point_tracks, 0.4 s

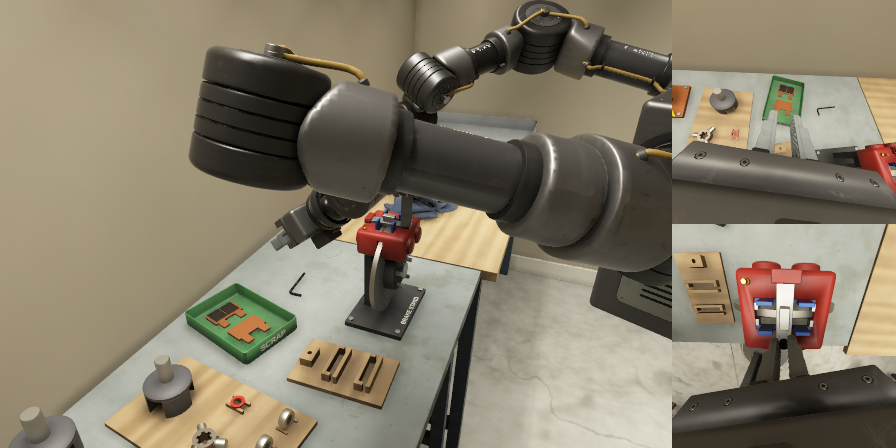R 145 -11 977, 2 88 47, 18 -47 87, 12. L -86 25 793, -56 38 74, 64 -37 67, 19. Base. Camera 687, -3 -89 -46
0: (408.0, 162.9, 0.921)
1: (404.8, 221.3, 0.964)
2: (405.6, 214.3, 0.991)
10: (322.6, 209.6, 0.705)
11: (292.0, 233.6, 0.806)
12: (275.4, 242.8, 0.780)
base: (0.000, 0.000, 0.000)

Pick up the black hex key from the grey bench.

0: (408.1, 162.8, 0.922)
1: (403.2, 219.7, 0.970)
2: (407.7, 215.9, 0.985)
10: (322.5, 209.8, 0.705)
11: (291.9, 233.7, 0.806)
12: (275.2, 242.9, 0.780)
